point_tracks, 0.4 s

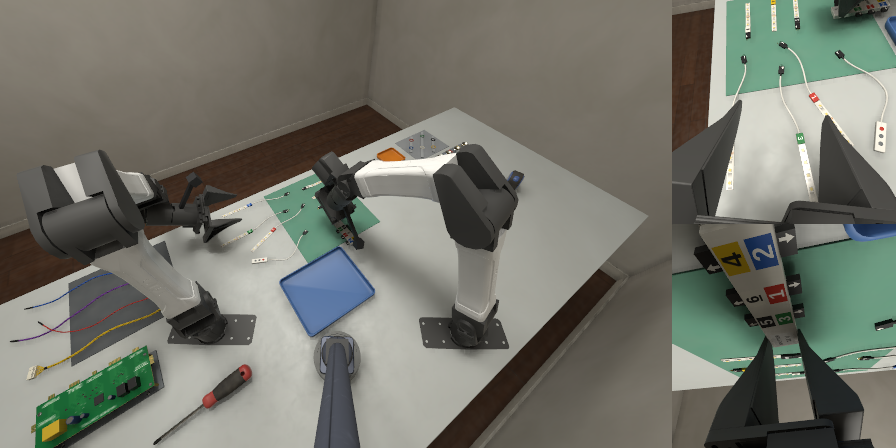R 2 -10 765, -24 18 95, -83 48 -30, 25. L -281 -46 691, 74 -1 67, 31 89 -34, 75. Camera 634, 0 -59 -81
0: (347.2, 211.0, 0.651)
1: (341.7, 216.2, 0.772)
2: (329.7, 223.1, 0.759)
10: (184.0, 204.6, 0.611)
11: (236.9, 221.6, 0.675)
12: (230.8, 192.1, 0.707)

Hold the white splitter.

0: (345.9, 214.3, 0.646)
1: (348.4, 219.5, 0.766)
2: (337.2, 221.3, 0.764)
